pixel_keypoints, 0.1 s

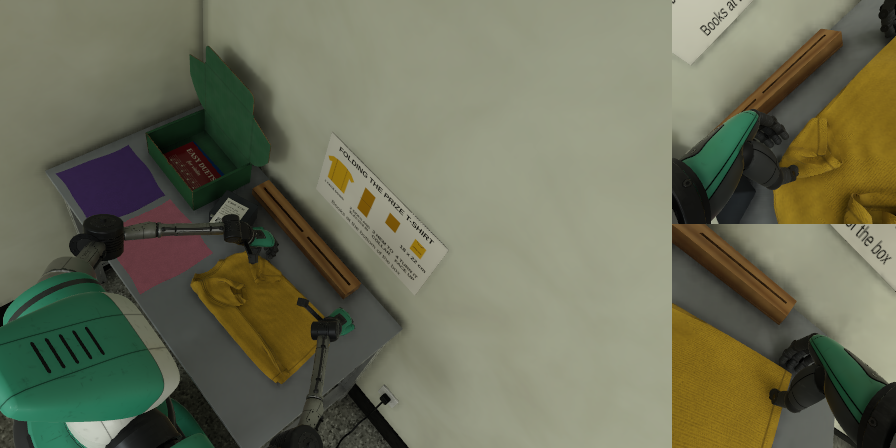R -19 316 1633, -26 50 82, 68 -51 53, 42, tips 15 18 124, 21 75 125, 4 75 126, -13 76 122, -28 78 109. L -235 106 1691, -20 60 78, -83 32 -45, 43, tips 15 -18 124, 21 -76 125, 4 -76 125, -13 -77 122, -27 -79 110. Base. Camera 1534, 19 -53 -82

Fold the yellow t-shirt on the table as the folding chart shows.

R503631500487661501499645499t500500500i499500500m500500500r500499500l500499500 L429519507414557505435546507t500500500i500500500m500500500r500499500l500500500 B500500500
